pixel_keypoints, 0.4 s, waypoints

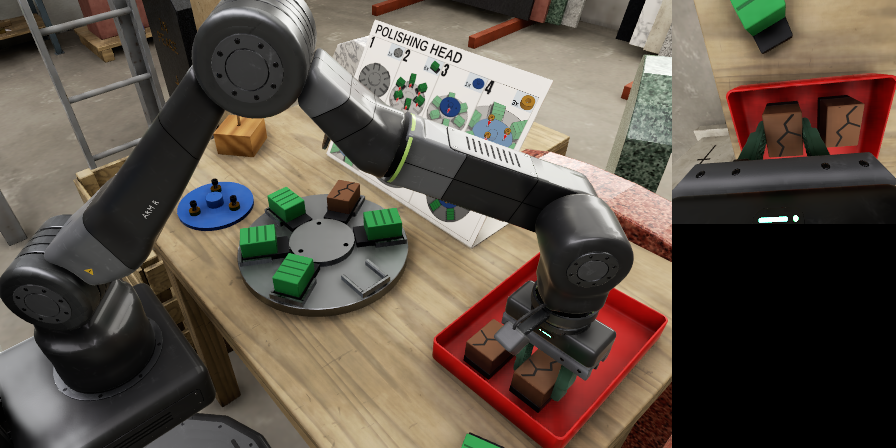R 260 193 663, 6 77 64, -64 -46 62, 44. Base. Camera 631, -6 -77 -64

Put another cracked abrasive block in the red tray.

R720643514730766503673703521 B500500500
